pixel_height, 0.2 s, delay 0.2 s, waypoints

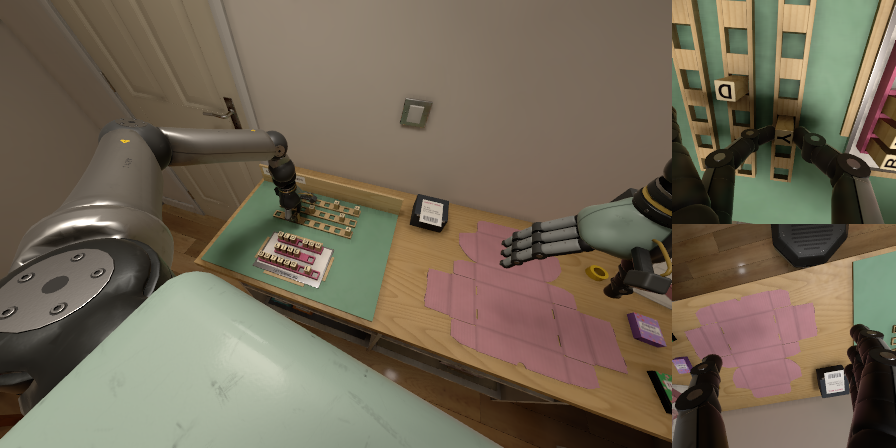R 367 337 163, 0 100 0, -88 0 47, 126, tips 0 -75 145, 23 74 147, 0 74 147, -23 74 147. L -154 661 549, 3 100 8, -33 9 -94, 14, tips 0 17 145, 23 -101 130, 0 -15 146, -23 -101 130. Base. Head 28 53. Camera 713, 0 80 60, 100 0 0

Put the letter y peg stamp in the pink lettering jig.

R559268376500500500500 L294208082499500500487t500491496i500510508m500512495r500511508 B499501500 E498500
